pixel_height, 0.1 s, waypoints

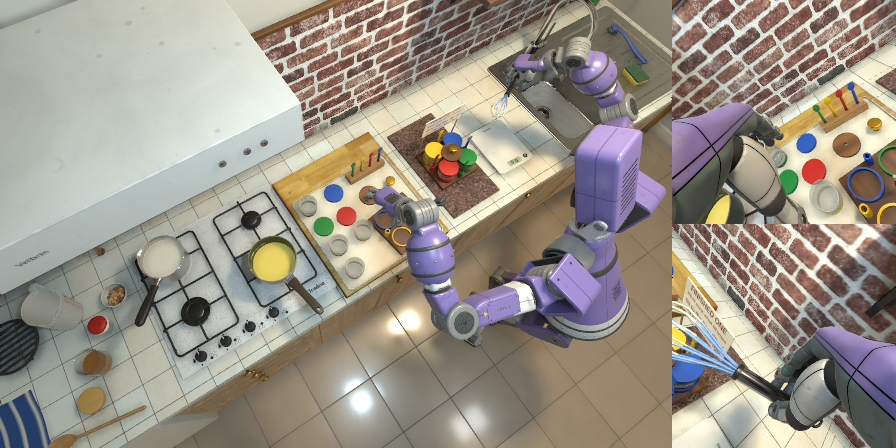R 623 1109 1012, -6 100 4, -83 -7 55, 10, tips 16 33 124, 25 57 126, 7 59 125, -10 43 56. L 157 1108 527, -4 100 5, 59 7 -80, 96, tips 15 12 123, 21 -106 124, 4 -106 125, -13 -107 122. Base. Camera 1411, 1 92 40, 100 -1 0

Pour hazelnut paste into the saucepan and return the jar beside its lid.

R512083303500500500490t502523492i497487495m499490495r500499500 L385208304500499500500 B500515498
